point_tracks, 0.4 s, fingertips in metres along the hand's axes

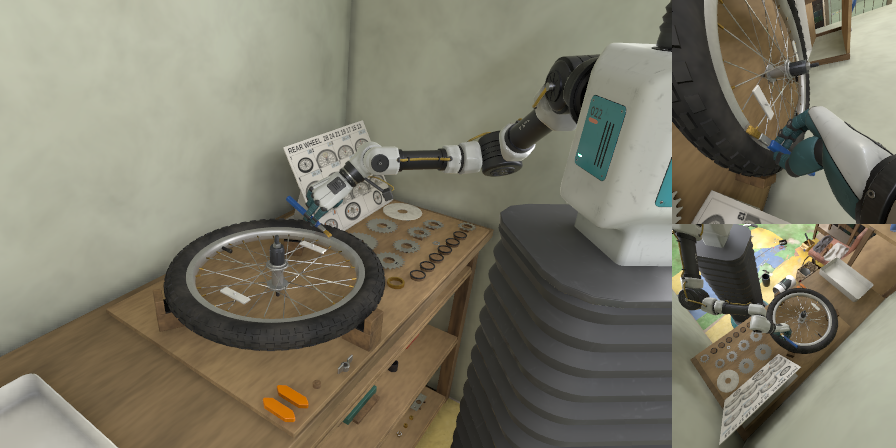R -58 -14 1263, -50 56 66, -59 34 -73, 8, tips 15 35 124, 24 58 125, 7 59 125, -10 43 56, -22 42 51. Base. Camera 1477, 4 -89 -45
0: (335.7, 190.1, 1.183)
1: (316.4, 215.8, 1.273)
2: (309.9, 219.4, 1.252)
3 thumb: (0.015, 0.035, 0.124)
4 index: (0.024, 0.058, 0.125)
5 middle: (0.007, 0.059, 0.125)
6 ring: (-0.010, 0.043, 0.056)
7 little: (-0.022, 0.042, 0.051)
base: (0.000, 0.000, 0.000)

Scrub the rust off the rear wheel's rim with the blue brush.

0: (316.9, 184.9, 1.210)
1: (293.4, 213.3, 1.282)
2: (290.4, 216.3, 1.265)
3 thumb: (0.020, 0.061, 0.113)
4 index: (0.020, 0.042, 0.119)
5 middle: (0.006, 0.048, 0.120)
7 little: (-0.021, 0.041, 0.051)
